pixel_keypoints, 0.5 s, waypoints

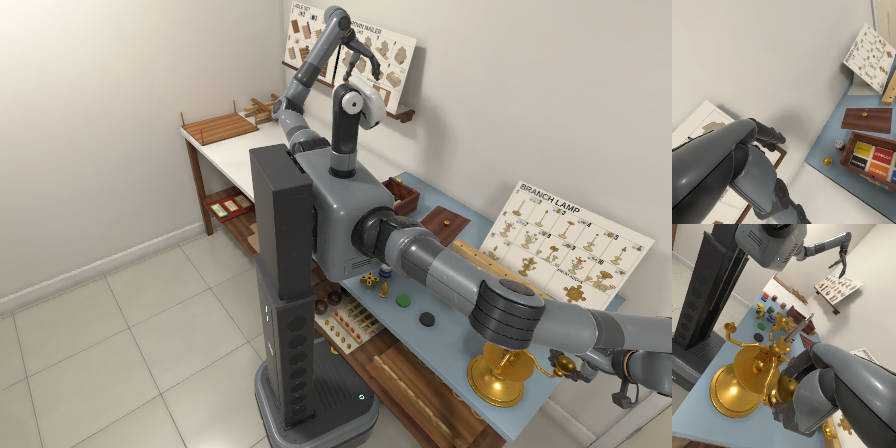R 516 327 860, -6 68 73, -40 -69 61, 11, tips 16 33 121, 25 63 124, 6 57 122, -14 43 56. L 96 -551 1420, -4 77 63, -97 12 -21, 96, tips 17 13 122, 29 -106 123, 6 -107 125, -18 -107 121. Base. Camera 966, 5 -77 -63

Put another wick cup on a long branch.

R752681507726722510720709502t501505499i500496499m500498499r500500500 L527228500510280500539279500t500500500 B500500500
